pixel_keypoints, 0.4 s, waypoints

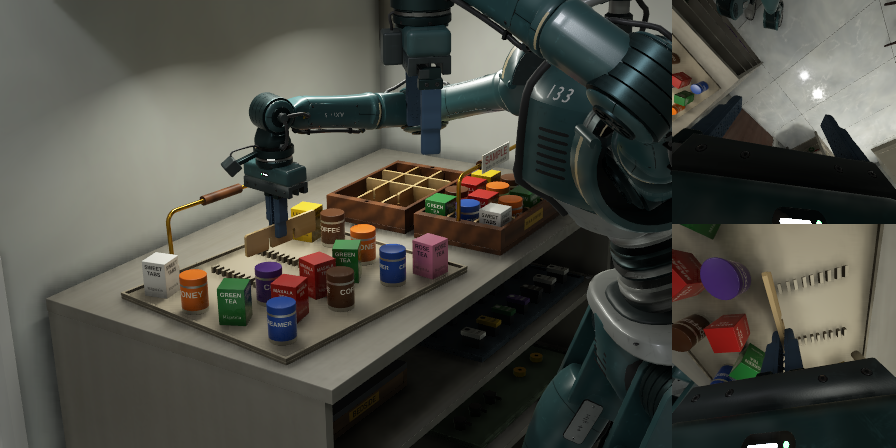R -101 9 1948, 3 94 35, -73 -22 64, 4. L 98 -108 1269, 3 94 35, 7 34 -94, 110. Base. Camera 776, -3 -94 -35

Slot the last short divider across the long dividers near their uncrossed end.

R458369524464469523460464523 L585199500
